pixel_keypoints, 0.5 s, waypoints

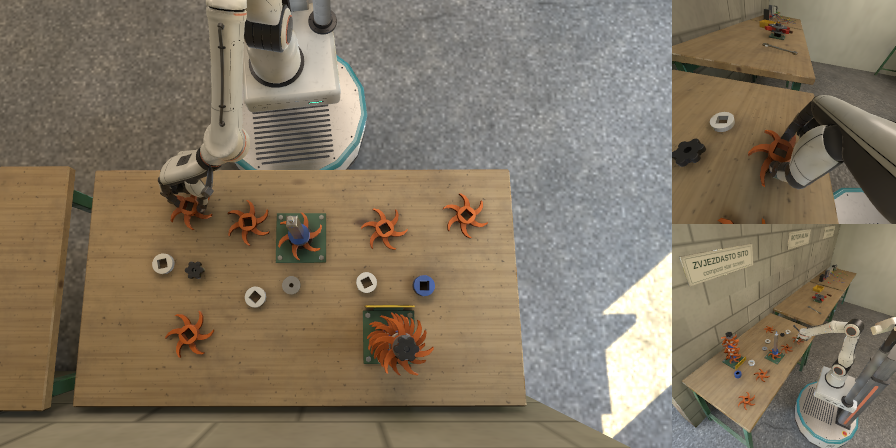R -405 -53 1200, -9 57 82, -98 -20 4, 25, tips 21 35 176, 21 99 178, 9 64 89, -14 60 80, -31 60 72. Base. Camera 1214, 0 -17 -98

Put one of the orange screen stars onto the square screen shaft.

R338412397355461407343458406t502532491i505469491m500500500r499501499l501500500 B500500500
